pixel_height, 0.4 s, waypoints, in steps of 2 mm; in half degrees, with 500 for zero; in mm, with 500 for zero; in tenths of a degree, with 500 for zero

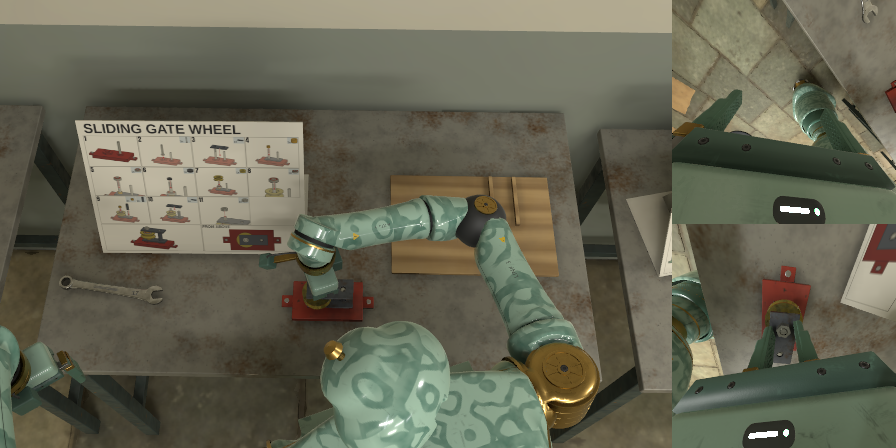R -39 1291 511, 0 100 0, -32 0 95, 27. L -441 1080 251, 0 100 0, 84 0 54, 110. Base. Camera 2222, 0 90 44, 100 0 0

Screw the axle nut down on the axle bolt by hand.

R316284466500493500500 L040395571 B500500500
